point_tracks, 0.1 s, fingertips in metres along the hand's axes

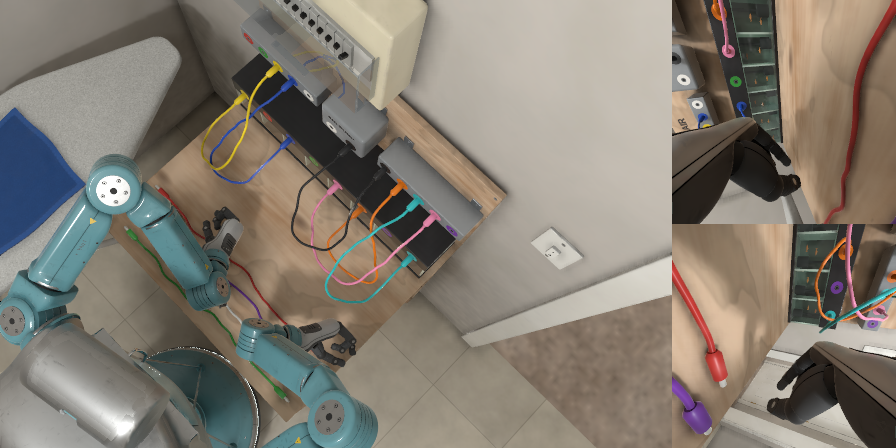R 21 282 1402, 57 68 47, 71 -69 13, 7, tips 15 31 124, 16 62 125, 6 44 74. L -275 -10 1472, -53 -42 74, -72 68 -13, 8, tips 15 -31 124, 15 -63 125, 6 -44 74. Base. Camera 1486, 0 -24 -97
0: (312.0, 320.9, 1.346)
1: (340.4, 359.5, 1.401)
2: (349.4, 350.5, 1.404)
3 thumb: (0.015, 0.031, 0.124)
4 index: (0.016, 0.062, 0.125)
5 middle: (0.006, 0.044, 0.074)
10: (234.7, 242.1, 1.384)
11: (207.7, 222.8, 1.470)
12: (216.8, 214.4, 1.474)
13 thumb: (0.015, -0.031, 0.124)
14 index: (0.015, -0.063, 0.125)
15 middle: (0.006, -0.044, 0.074)
base: (0.000, 0.000, 0.000)

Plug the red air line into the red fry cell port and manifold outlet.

0: (301.3, 331.3, 1.345)
1: (330.1, 369.6, 1.400)
2: (339.1, 360.6, 1.403)
10: (224.4, 252.7, 1.383)
11: (197.8, 232.9, 1.470)
12: (207.0, 224.4, 1.473)
